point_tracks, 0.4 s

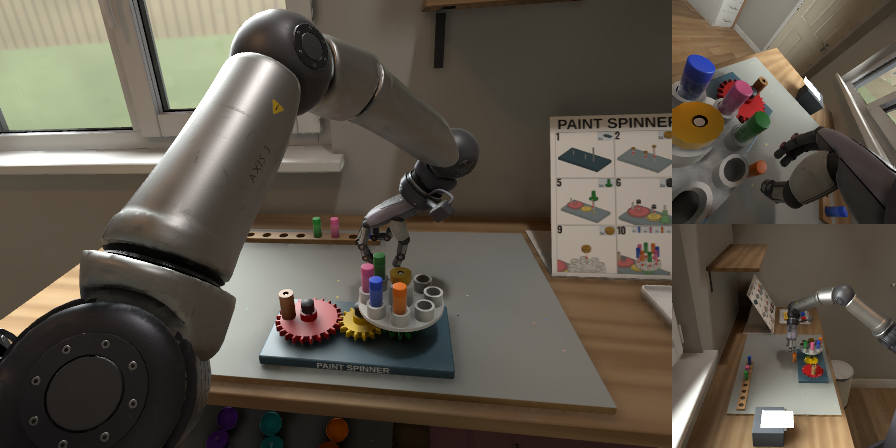R 78 57 659, 6 91 42, -94 -9 33, 28, tips 13 19 104, 20 60 105, 5 59 105, -8 34 55. Base. Camera 435, -6 -90 -43
0: (382.1, 188.9, 0.608)
1: (397.3, 260.2, 0.651)
2: (368.6, 256.6, 0.667)
3: (0.013, 0.019, 0.104)
4: (0.020, 0.060, 0.105)
5: (0.005, 0.059, 0.105)
6: (-0.008, 0.034, 0.055)
base: (0.000, 0.000, 0.000)

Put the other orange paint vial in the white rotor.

0: (381.7, 190.5, 0.611)
1: (397.0, 261.3, 0.653)
2: (368.3, 257.8, 0.669)
4: (0.020, 0.059, 0.105)
